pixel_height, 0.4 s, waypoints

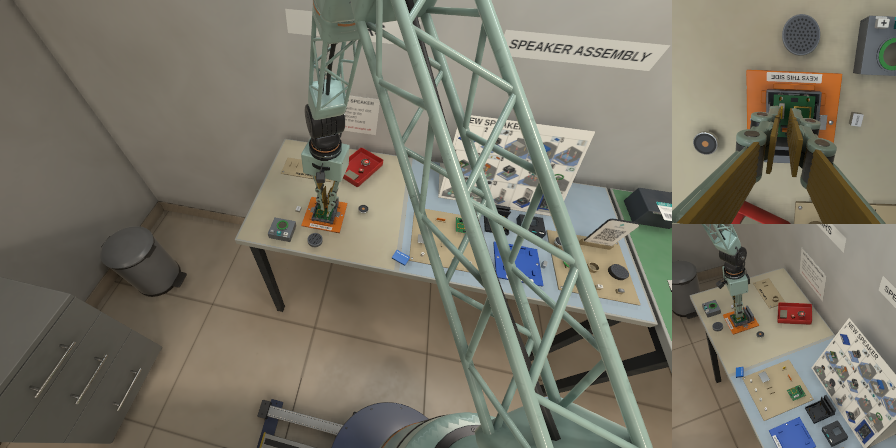R -30 818 671, 0 100 1, -95 -1 32, 11. Base. Camera 901, 0 81 58, 100 0 0

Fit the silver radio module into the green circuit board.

R317199093499564500500 B500500500
